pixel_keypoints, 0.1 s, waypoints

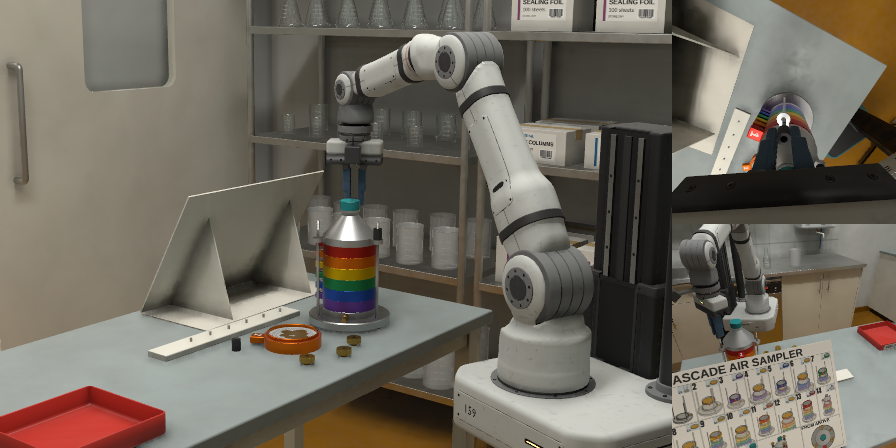R 38 -52 2109, -1 98 20, 99 4 -13, 16. Base. Camera 621, 0 -98 -20

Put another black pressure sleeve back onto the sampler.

R518375500511461500524462500 B500500500
